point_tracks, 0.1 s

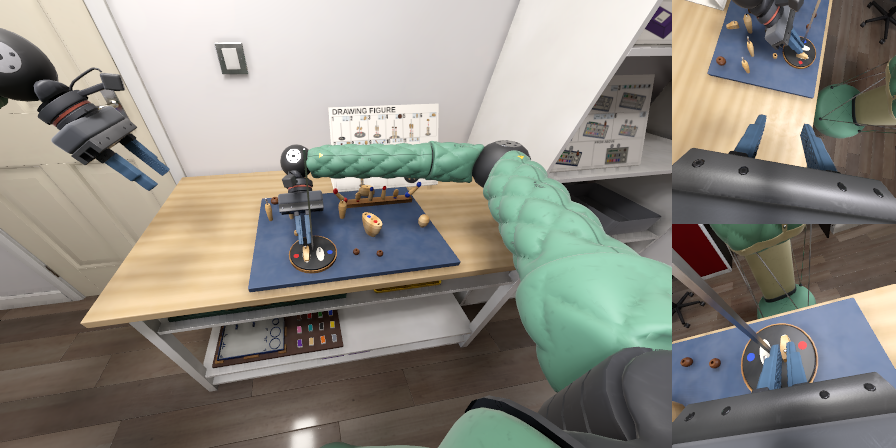R -79 40 598, 11 99 -10, -99 10 -10, 9. L -355 -95 454, 50 61 62, 15 64 -75, 49. Camera 485, 0 -76 -65
0: (299.5, 193.1, 0.610)
1: (309.7, 238.0, 0.599)
2: (298.5, 239.2, 0.596)
10: (81.8, 120.2, 0.380)
11: (145.4, 183.5, 0.428)
12: (160.9, 166.4, 0.480)

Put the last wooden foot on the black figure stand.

0: (300.0, 179.7, 0.613)
1: (309.0, 224.6, 0.607)
2: (297.7, 225.5, 0.605)
10: (81.8, 120.3, 0.380)
11: (145.4, 183.6, 0.429)
12: (160.9, 166.4, 0.480)
